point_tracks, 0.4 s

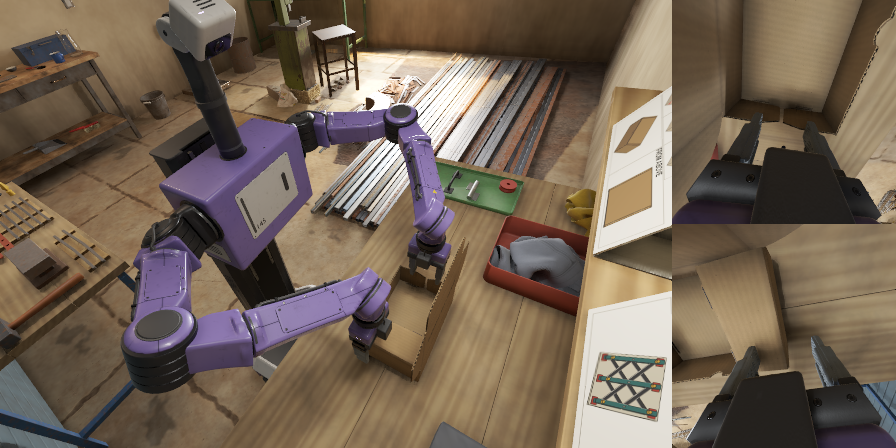R 83 274 737, 13 70 70, -53 65 -55, 75. L 246 136 862, 12 70 70, -84 -31 45, 60. Base. Camera 815, -13 -70 -71
0: (367.8, 314.8, 0.652)
1: (379.6, 323.3, 0.763)
2: (360.8, 357.9, 0.711)
10: (428.8, 243.7, 0.778)
11: (411.1, 267.0, 0.880)
12: (439.2, 278.2, 0.844)
base: (0.000, 0.000, 0.000)

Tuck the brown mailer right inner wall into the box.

0: (366.6, 317.6, 0.701)
1: (381.5, 331.2, 0.799)
2: (367.0, 358.0, 0.756)
10: (429.3, 246.7, 0.787)
11: (411.8, 269.4, 0.889)
12: (439.7, 280.4, 0.853)
